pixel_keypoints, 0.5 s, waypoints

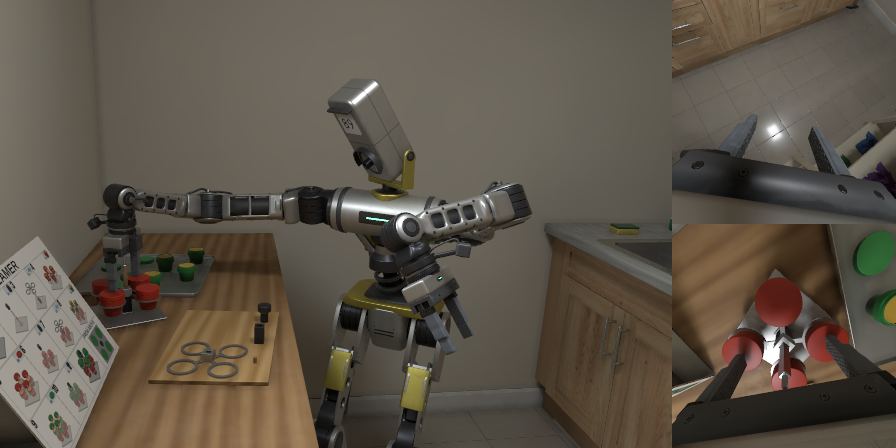R -533 136 1454, -4 97 25, 11 -24 96, 110. L 212 200 1005, 46 88 -11, -55 18 -81, 72. Base. Camera 607, 4 -97 -24

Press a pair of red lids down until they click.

R287508499301586512279566487 L588576500609682500629656500 B500500500
